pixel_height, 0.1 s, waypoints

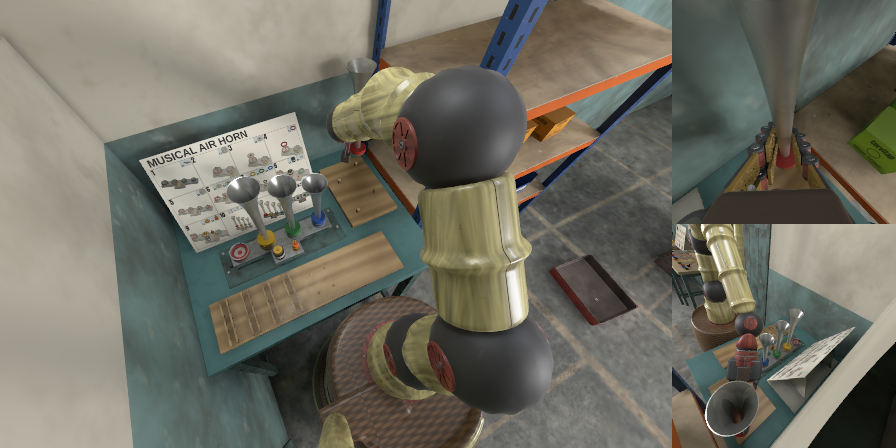R 73 619 715, 20 68 71, 97 -5 -22, 20. Camera 783, 0 86 51, 100 0 0

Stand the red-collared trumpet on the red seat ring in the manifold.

R361142178500501499490
